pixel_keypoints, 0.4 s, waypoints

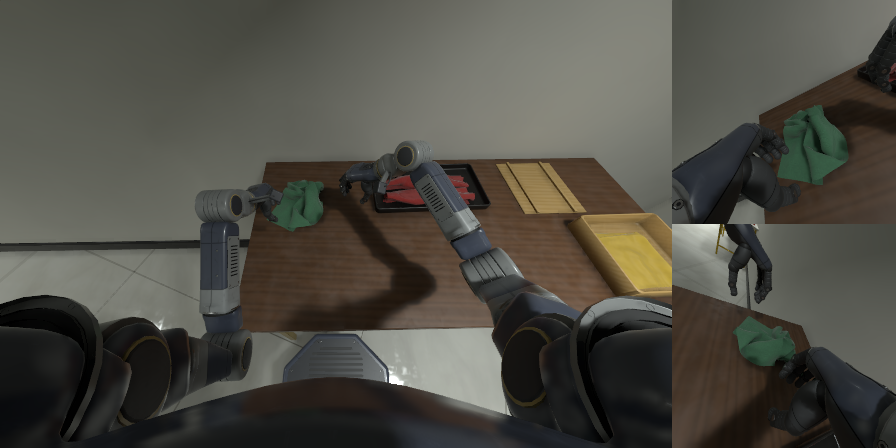R 57 -87 701, -8 54 84, -85 -48 23, 45, tips 15 17 124, 21 76 125, 4 77 125, -13 77 122, -27 79 109. L -184 -42 678, 20 46 86, 9 87 -48, 45, tips 15 -17 124, 21 -77 126, 4 -78 125, -12 -78 121, -27 -80 110. Base. Head 0 57. Camera 673, 0 -54 -84

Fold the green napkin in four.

R498412559510458546493454543t500500500i500499500m500499500r500498500l499498500 L423439584439486575438465568t500501500i500501500m500501500r500501500l500501500 B500500500
